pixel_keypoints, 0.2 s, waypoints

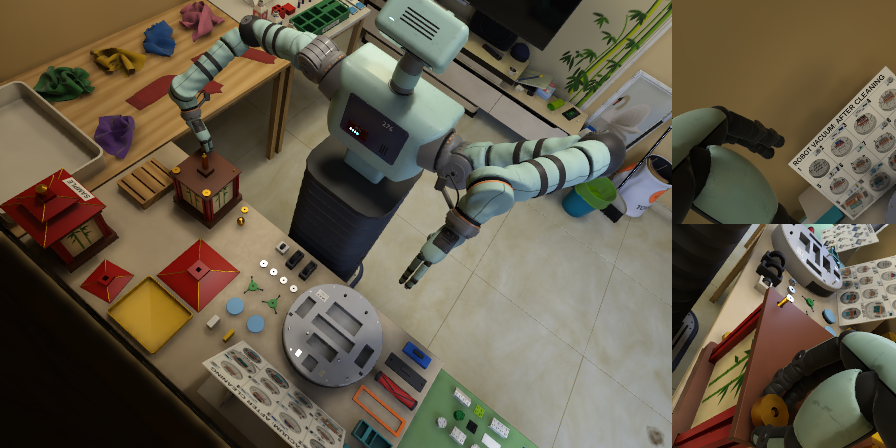R -451 -262 1361, -22 48 85, 56 77 -30, 18, tips 12 23 104, 20 54 106, 6 54 105. L 163 82 797, -22 49 84, 59 -62 52, 81, tips 13 10 103, 18 -89 104, 3 -90 105. Base. Camera 1320, 22 -48 -85

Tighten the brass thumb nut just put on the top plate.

R366349501368381500369389501t503512497i499492498m499495498 L606518500 B500500500
